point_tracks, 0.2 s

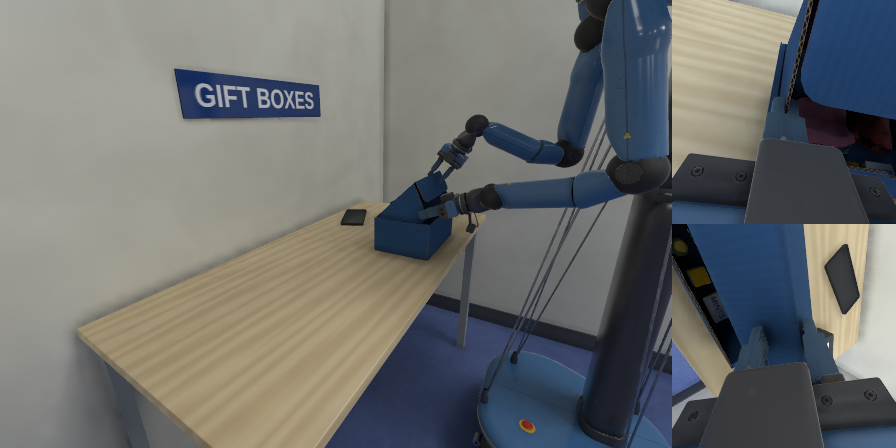R 383 -181 1195, -45 69 57, -70 -67 27, 38. L 295 -33 1061, -77 22 61, 54 -30 79, 2. Base. Camera 471, -4 -95 -31
0: (456.0, 149.9, 1.127)
1: (441.1, 180.5, 1.187)
2: (429.2, 171.0, 1.203)
10: (457.3, 204.5, 0.988)
11: (422.9, 212.5, 1.069)
12: (420.8, 214.3, 1.052)
base: (0.000, 0.000, 0.000)

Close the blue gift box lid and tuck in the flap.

0: (455.5, 150.8, 1.130)
1: (440.7, 181.4, 1.190)
2: (428.8, 171.9, 1.205)
10: (457.3, 204.5, 0.988)
11: (422.9, 212.5, 1.069)
12: (420.9, 214.1, 1.053)
base: (0.000, 0.000, -0.001)
